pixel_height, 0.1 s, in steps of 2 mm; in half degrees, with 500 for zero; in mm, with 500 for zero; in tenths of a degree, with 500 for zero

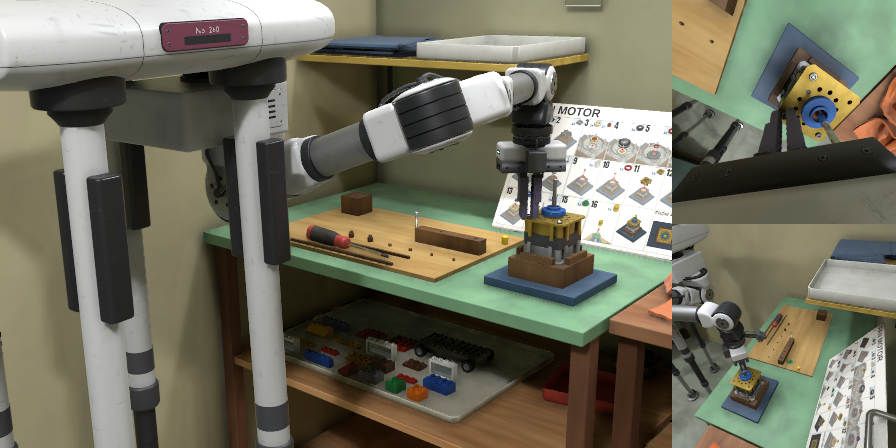R 329 391 1462, 0 100 0, 100 0 3, 8. Base. Camera 1309, -1 27 96, 100 2 0

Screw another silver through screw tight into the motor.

R528209460500536500515 B500500500
